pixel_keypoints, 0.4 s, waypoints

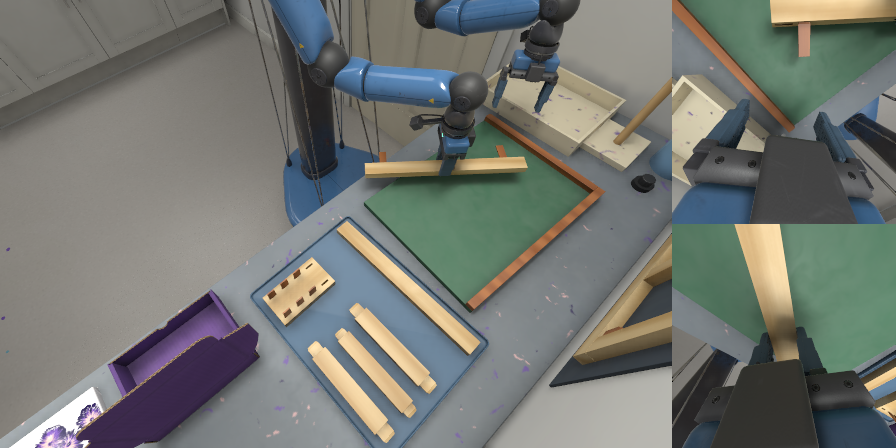R 275 -152 877, 6 49 87, 0 87 -49, 36. L 468 -311 890, 0 67 75, -97 -17 16, 94. Base. Camera 776, -4 -50 -86

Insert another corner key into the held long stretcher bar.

R643374489626420480632428501 L708248488661310497707326489 B500500500
